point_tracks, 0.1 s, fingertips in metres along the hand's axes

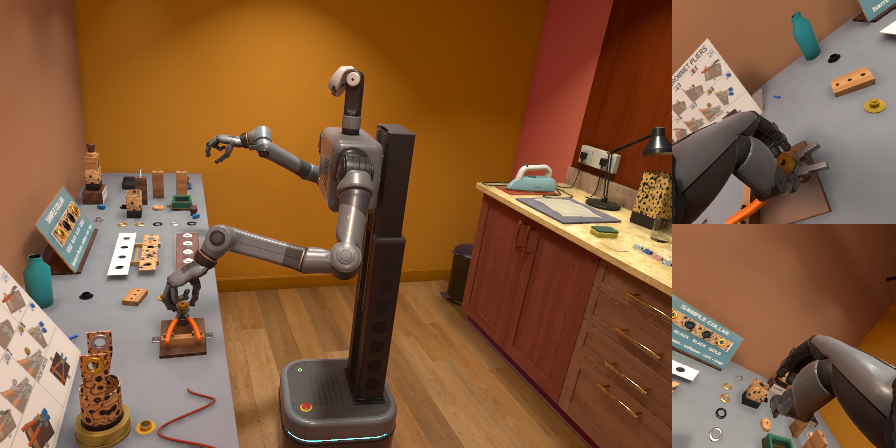R -505 -276 2069, -64 72 25, -76 -61 -22, 26, tips 16 25 124, 25 68 124, 6 68 124, -13 40 66. L -432 223 1416, -8 93 35, 90 -9 44, 35, tips 17 -21 123, 26 -72 125, 6 -72 125, -13 -41 66. Base. Camera 809, 9 -93 -34
0: (229.7, 133.7, 2.039)
1: (217.0, 159.6, 2.074)
2: (207.8, 152.5, 2.064)
3 thumb: (0.016, 0.025, 0.124)
4 index: (0.025, 0.068, 0.124)
5 middle: (0.006, 0.068, 0.124)
6 ring: (-0.013, 0.040, 0.066)
10: (180.6, 263.5, 1.375)
11: (191.7, 300.6, 1.428)
12: (171.7, 303.7, 1.404)
13 thumb: (0.017, -0.021, 0.123)
14 index: (0.026, -0.072, 0.125)
15 middle: (0.006, -0.072, 0.125)
16 ring: (-0.013, -0.041, 0.066)
base: (0.000, 0.000, 0.000)

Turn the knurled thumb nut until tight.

0: (229.7, 133.7, 2.039)
1: (216.9, 159.6, 2.074)
2: (207.8, 152.5, 2.064)
3 thumb: (0.016, 0.026, 0.124)
4 index: (0.026, 0.068, 0.124)
10: (180.3, 262.9, 1.376)
11: (189.2, 298.4, 1.438)
12: (172.7, 305.0, 1.396)
13 thumb: (0.017, -0.020, 0.123)
